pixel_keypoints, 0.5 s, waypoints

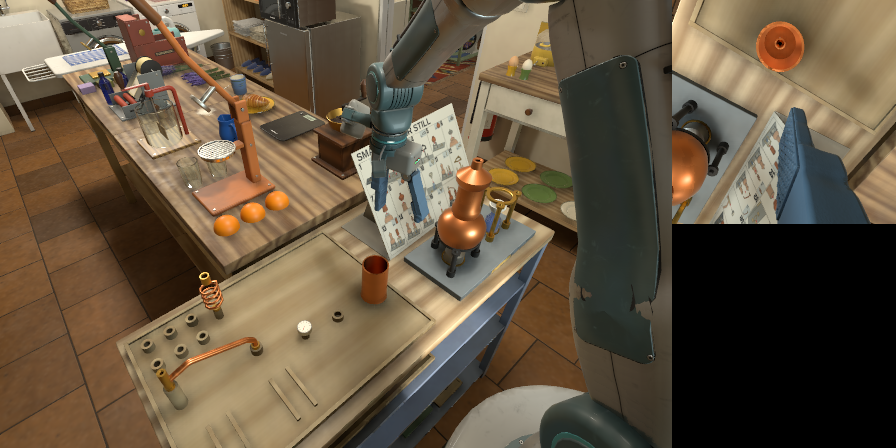R 97 -42 779, 1 74 67, -82 -38 43, 76. Base. Camera 738, -3 -75 -66

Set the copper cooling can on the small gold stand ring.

R527476575545550571506528562 B500500500
